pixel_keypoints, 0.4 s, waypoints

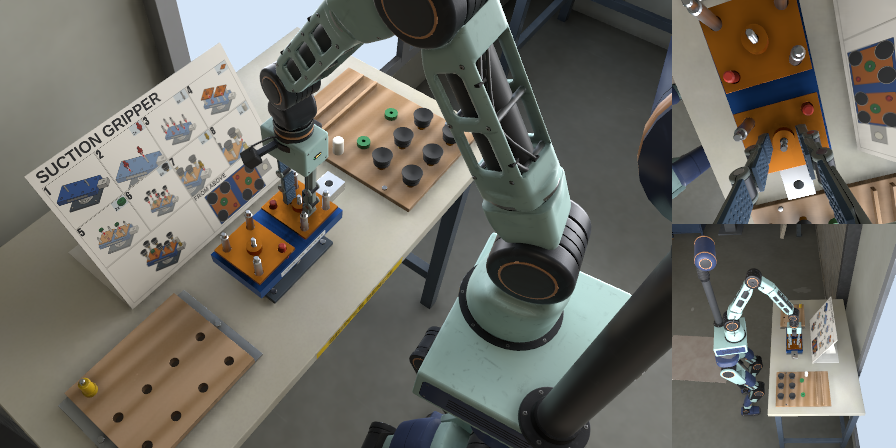R -67 -45 1096, -1 58 82, -78 -52 36, 35. Base. Camera 1794, 0 -57 -82

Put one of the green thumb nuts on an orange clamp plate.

R459390492475470492449444494 B500500500
